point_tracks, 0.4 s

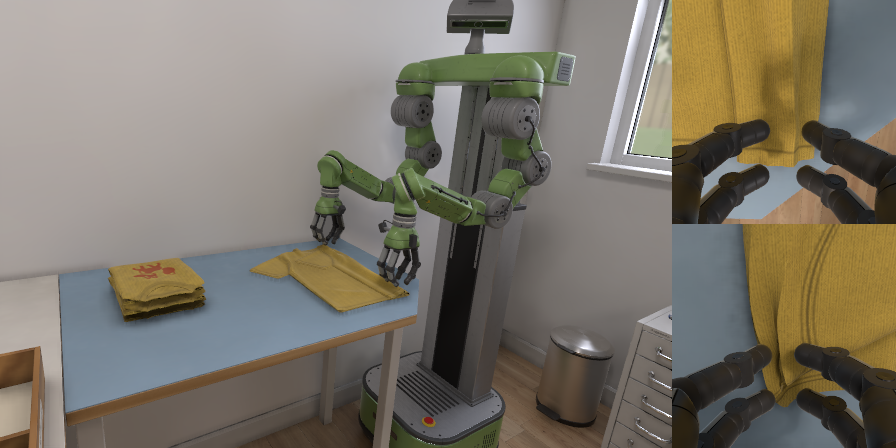R -31 52 1428, -7 96 27, -84 9 -54, 15, tips 18 -15 146, 18 15 146, -18 17 146, -18 -15 146. L 165 147 1136, -7 96 26, 84 -9 54, 22, tips 18 20 146, 18 -18 146, -18 -18 146, -18 18 146. Base. Camera 1282, 7 -96 -27
0: (328.4, 203.7, 1.396)
1: (330.3, 237.7, 1.437)
2: (321.6, 238.8, 1.418)
3: (0.018, -0.015, 0.146)
4: (0.018, 0.015, 0.146)
5: (-0.018, 0.017, 0.146)
6: (-0.018, -0.015, 0.146)
10: (401.3, 235.0, 1.105)
11: (402.1, 276.3, 1.148)
12: (390.4, 278.7, 1.125)
13: (0.018, 0.020, 0.146)
14: (0.018, -0.018, 0.146)
15: (-0.018, -0.018, 0.146)
16: (-0.018, 0.018, 0.146)
base: (0.000, 0.000, 0.000)

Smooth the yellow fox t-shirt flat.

0: (327.7, 208.0, 1.399)
1: (329.9, 241.8, 1.440)
2: (321.2, 243.0, 1.422)
3: (0.018, -0.015, 0.147)
4: (0.018, 0.016, 0.147)
5: (-0.018, 0.015, 0.147)
10: (400.0, 240.6, 1.108)
11: (401.6, 281.2, 1.153)
12: (388.6, 284.1, 1.128)
13: (0.018, 0.022, 0.147)
14: (0.018, -0.021, 0.147)
15: (-0.018, -0.021, 0.147)
16: (-0.018, 0.021, 0.147)
